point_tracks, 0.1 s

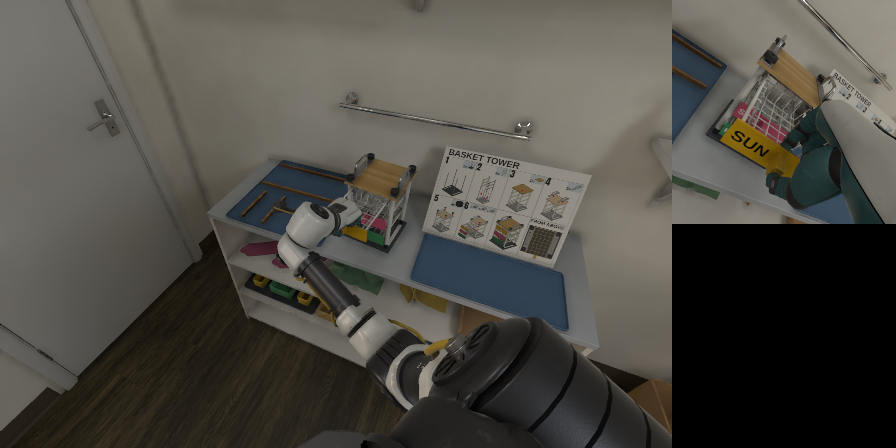R 18 8 827, 16 50 85, 48 -79 37, 13, tips 15 28 124, 15 66 125, 7 45 62, -10 43 56, -22 41 51. Base. Head -43 43. Camera 786, 0 -73 -68
0: (334.3, 200.9, 0.725)
1: (338.8, 231.0, 0.821)
2: (344.6, 221.2, 0.833)
3: (0.015, 0.028, 0.124)
4: (0.015, 0.066, 0.125)
5: (0.007, 0.045, 0.062)
6: (-0.010, 0.043, 0.056)
7: (-0.022, 0.041, 0.051)
base: (0.000, 0.000, 0.000)
head: (-0.751, 0.750)

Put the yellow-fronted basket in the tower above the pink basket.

0: (335.8, 201.0, 0.733)
1: (341.2, 229.6, 0.830)
2: (344.7, 223.7, 0.838)
3: (0.016, 0.044, 0.120)
4: (0.017, 0.050, 0.121)
7: (-0.021, 0.041, 0.051)
head: (-0.749, 0.748)
